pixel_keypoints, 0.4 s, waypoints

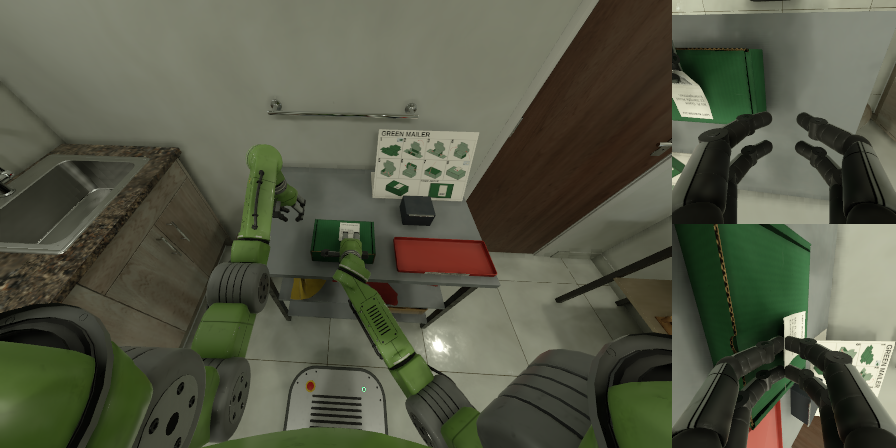R 50 60 801, 4 -28 96, 4 -96 -28, 0, tips 19 -5 146, 18 6 146, -18 6 146, -18 -5 146. L -153 -34 779, 11 50 86, -99 1 12, 26, tips 18 21 146, 18 -21 147, -18 -21 147, -18 21 147. Base. Camera 1572, 0 -61 -79

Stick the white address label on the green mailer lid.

R514544501513528501513520501t500511494i500482490m500482492r500517491 L444453503451484501461484503t500500500i500500500m500500501r500500500 B500500500
